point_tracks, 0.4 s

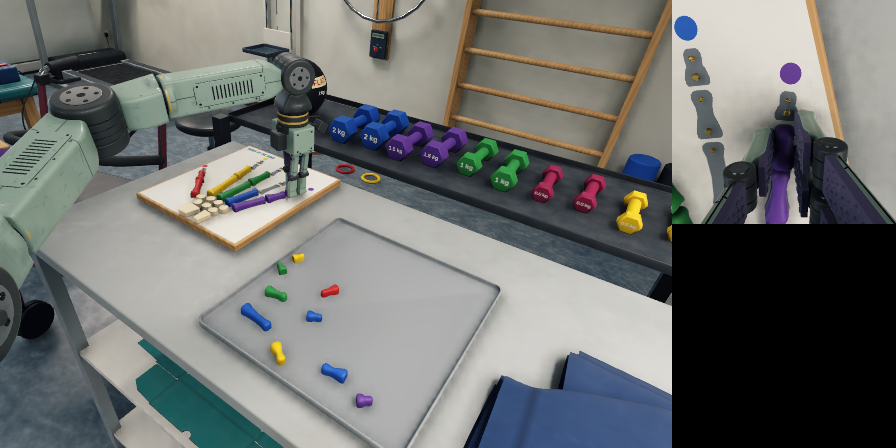R -95 -86 969, -5 83 56, 62 46 -63, 14. Base. Camera 511, 5 -83 -55
0: (292.1, 134.2, 0.902)
1: (288.3, 181.6, 0.980)
2: (296.7, 187.7, 0.958)
base: (0.000, 0.000, 0.000)

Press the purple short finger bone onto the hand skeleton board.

0: (291.4, 132.7, 0.900)
1: (289.3, 181.6, 0.973)
2: (294.3, 185.3, 0.960)
